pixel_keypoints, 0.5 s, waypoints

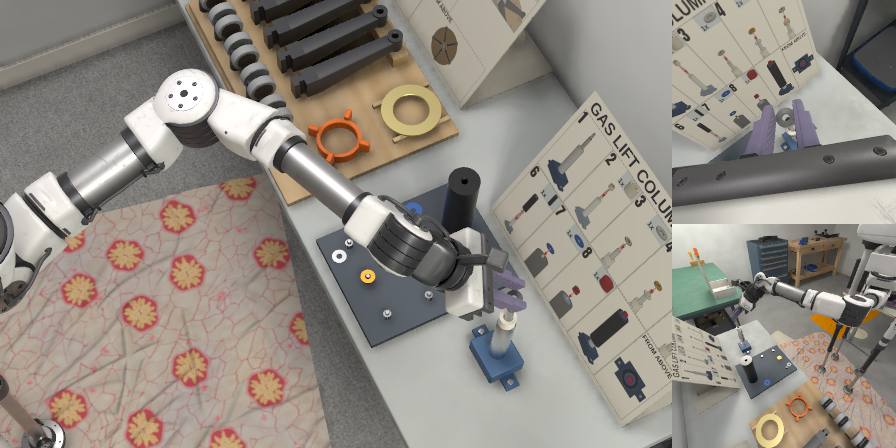R 249 98 1555, 74 32 59, -2 89 -46, 22. Base. Camera 1682, -1 -46 -89

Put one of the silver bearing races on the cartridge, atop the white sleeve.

R618569505676597501676617508 B501500500
